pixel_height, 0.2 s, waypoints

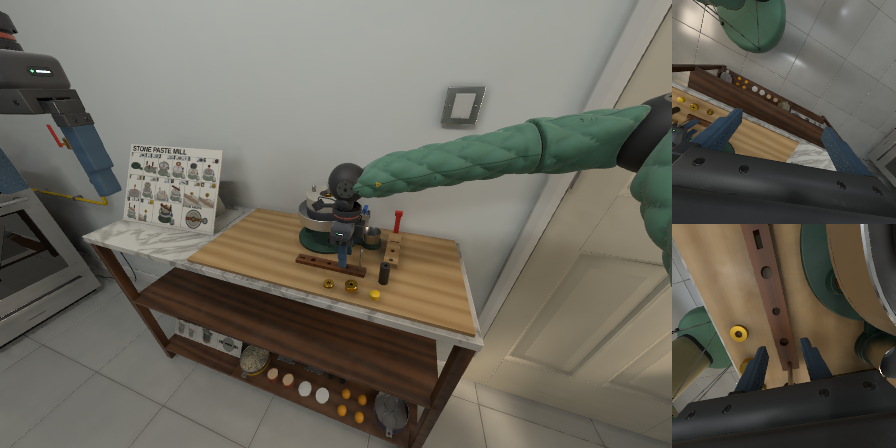R 26 385 477, 0 100 0, 31 0 95, 45. L -323 92 248, 0 100 0, -100 0 6, 110. Camera 446, 0 51 86, 100 0 0

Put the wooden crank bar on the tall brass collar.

R343265027500500500500 L057182354500500500500
